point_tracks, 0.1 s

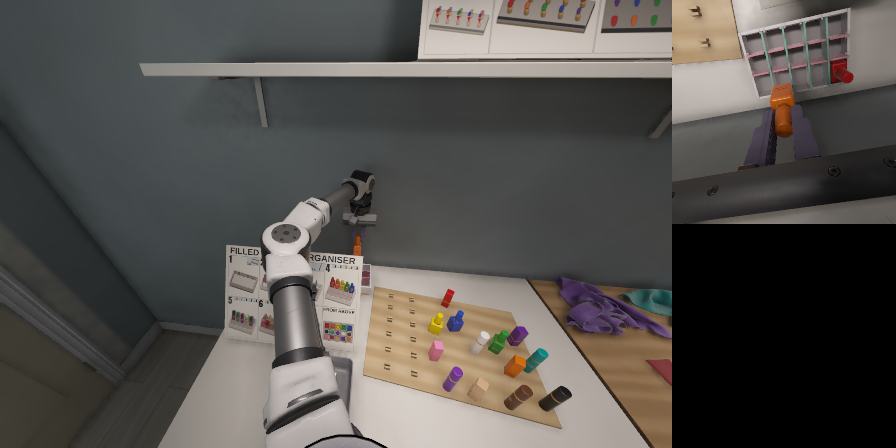R 81 54 820, 0 82 57, -100 -5 8, 17. Base. Camera 713, 0 -82 -57
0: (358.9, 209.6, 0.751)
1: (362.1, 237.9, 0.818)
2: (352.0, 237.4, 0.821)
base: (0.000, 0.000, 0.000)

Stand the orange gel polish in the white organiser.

0: (345.5, 208.9, 0.757)
1: (347.4, 236.8, 0.825)
2: (342.0, 236.5, 0.827)
